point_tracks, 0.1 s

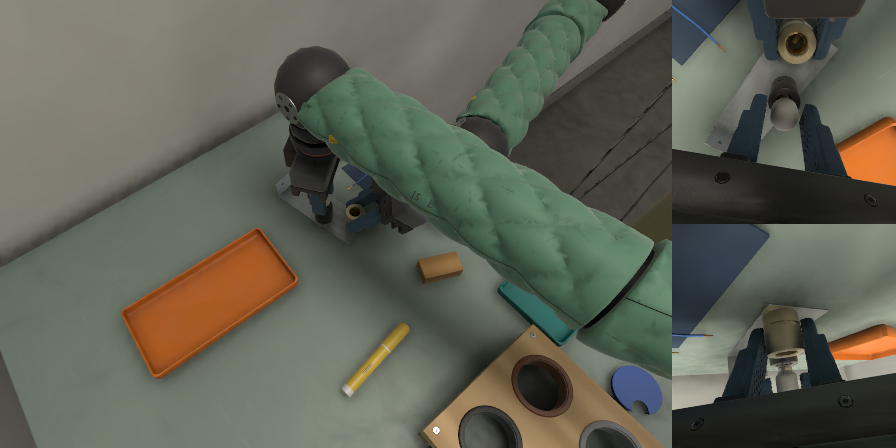R 30 -14 663, -67 36 65, -3 86 -51, 30. L -20 -41 640, 2 51 86, -26 83 -49, 30. Camera 586, -1 -51 -86
0: (414.7, 181.8, 0.586)
1: (354.3, 201.2, 0.676)
2: (354.2, 227.8, 0.651)
10: (317.9, 142.7, 0.537)
11: (317.2, 209.4, 0.628)
12: (326.3, 183.1, 0.653)

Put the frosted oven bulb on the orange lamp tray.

0: (414.6, 182.3, 0.586)
1: (354.1, 209.2, 0.669)
2: (354.1, 219.9, 0.659)
10: (317.2, 142.9, 0.537)
11: (309.8, 206.1, 0.631)
12: (332.7, 186.1, 0.649)
